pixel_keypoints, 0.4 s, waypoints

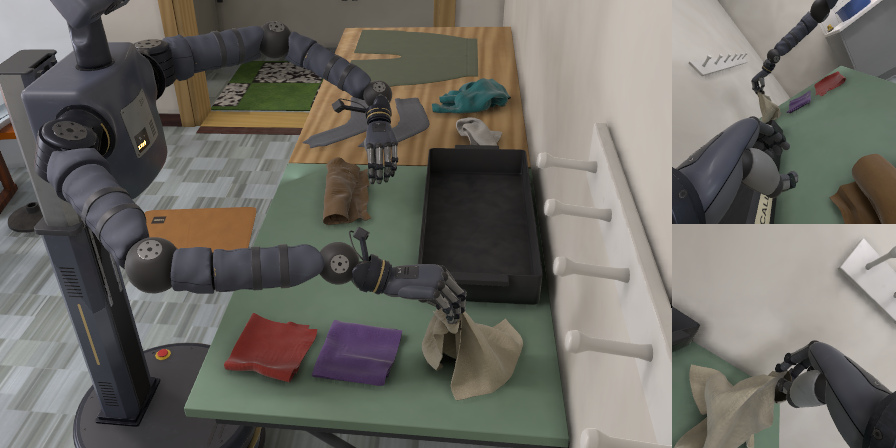R 202 151 1281, 58 70 42, 81 -41 -42, 0, tips 16 49 121, 28 55 125, 4 57 124, -12 52 122, -27 54 109. L 94 -116 1769, 1 98 20, 0 -20 98, 34, tips 15 -23 125, 21 -72 126, 4 -72 126, -13 -72 122, -27 -74 109. Base. Camera 1019, -6 -83 -55

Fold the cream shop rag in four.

R573505471605577476615571476t504526484i492481491m501492496r500499500l500499500 L537355500536426502537430498t500500500i500500500m500501500r500501500l500501500 B500500500
